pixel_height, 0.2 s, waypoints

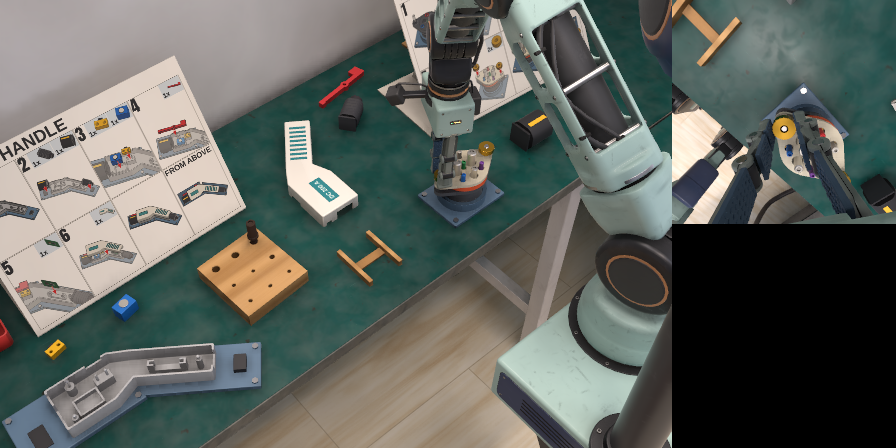R 137 1009 971, 0 100 0, -19 0 98, 26. Base. Camera 1116, -3 76 65, 100 4 0

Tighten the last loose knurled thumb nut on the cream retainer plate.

R440169107500530500505 B500500500
